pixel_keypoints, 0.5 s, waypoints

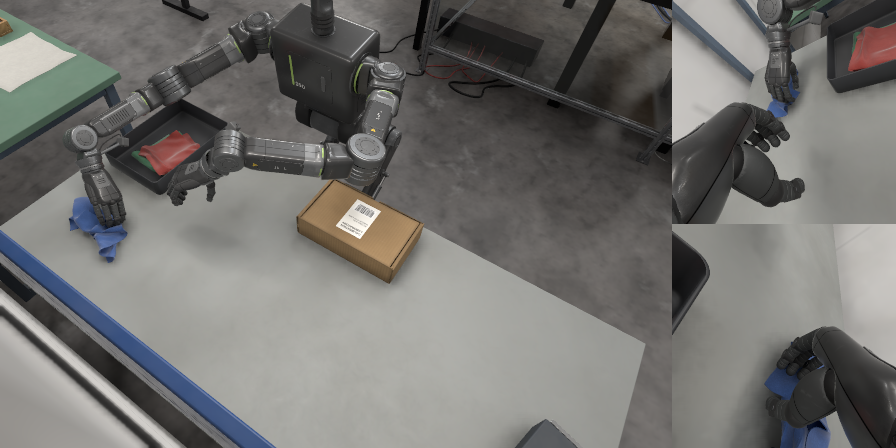R -630 -26 1273, -20 71 67, 67 60 -44, 36, tips 15 21 124, 21 72 126, 4 72 125, -13 73 122, -27 75 109. L -354 -73 1136, -11 58 81, 99 15 3, 50, tips 15 -15 125, 21 -80 125, 4 -79 125, -13 -80 122, -28 -82 109. Base. Camera 1883, 3 -59 -80

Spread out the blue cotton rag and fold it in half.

R272436500276479497282490503t500509500i500489500m500490500r500488500l500490500 L353407500375459500346453500t500500500i500501499m500499501r500500500l500500500
